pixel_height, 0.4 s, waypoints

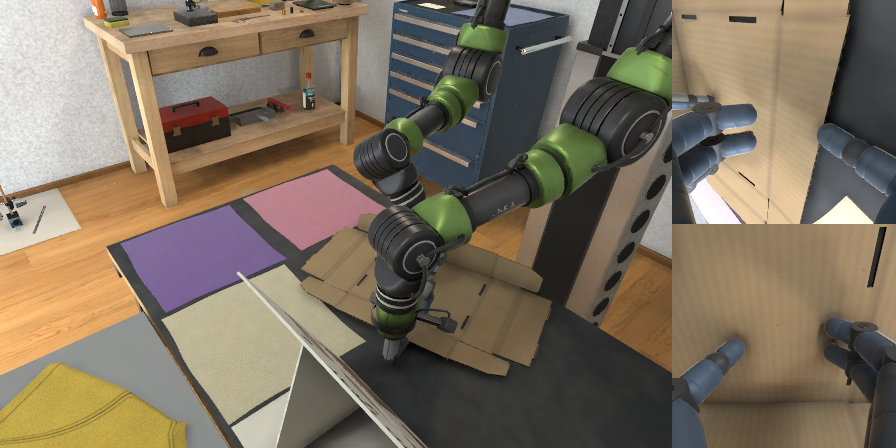R 144 598 703, 0 100 0, -89 0 47, 64, tips 0 -41 146, 12 40 147, -12 40 146. L 133 594 556, 32 80 51, -42 60 -68, 43, tips 0 33 130, 12 -27 130, -12 -27 130. Base. Camera 617, 1 58 82, 100 -1 0

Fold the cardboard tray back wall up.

R407271006500501499485t500504500i500492500m500499502 L413316034510500493485t500494499i500500500m500500500 B500500500
